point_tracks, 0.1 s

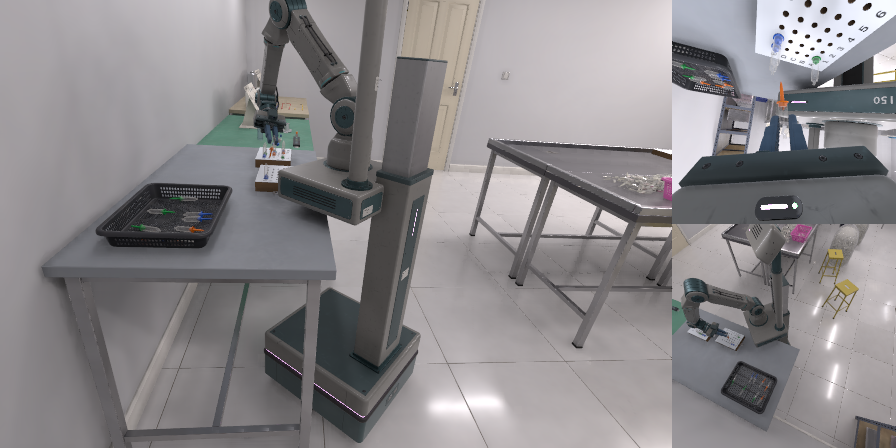R -225 -299 1279, 21 84 -51, 88 7 47, 13. Base. Camera 465, 8 -90 -43
0: (268.0, 116.1, 1.340)
1: (267.4, 138.3, 1.271)
2: (276.2, 139.9, 1.287)
base: (0.000, 0.000, 0.000)

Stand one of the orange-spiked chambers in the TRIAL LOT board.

0: (271.5, 123.9, 1.370)
1: (271.9, 145.6, 1.301)
2: (279.8, 145.8, 1.310)
